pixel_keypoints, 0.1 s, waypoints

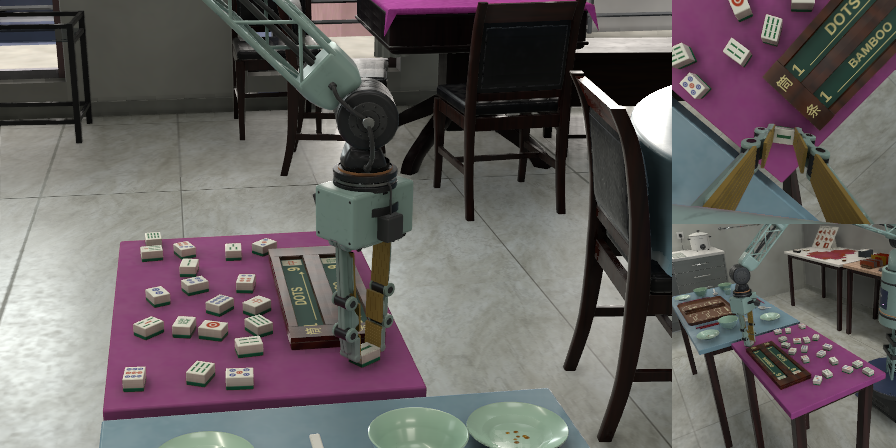R 40 168 1599, 0 94 34, 73 -23 65, 37. Base. Camera 736, 0 -94 -34

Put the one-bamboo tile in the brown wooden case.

R527526497521644504530638489 B500500500
